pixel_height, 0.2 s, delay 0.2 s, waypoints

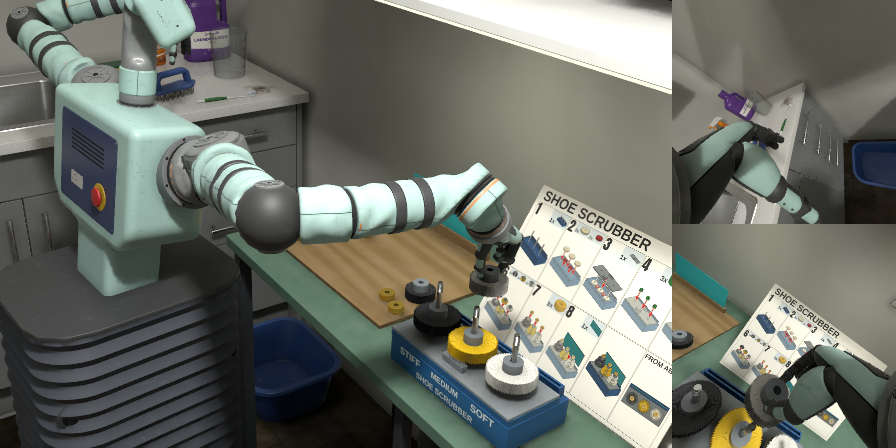R 259 629 1102, -11 98 18, 86 0 51, 14, tips 13 20 104, 12 57 105, 6 37 53. L -369 519 1930, 0 100 0, -19 0 -98, 81, tips 13 10 103, 18 -89 104, 3 -90 105. Base. Camera 862, 1 45 89, 100 -2 0

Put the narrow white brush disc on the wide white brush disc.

R520304222499485500486t501520494i503480494m500500500 L179055343500500500500
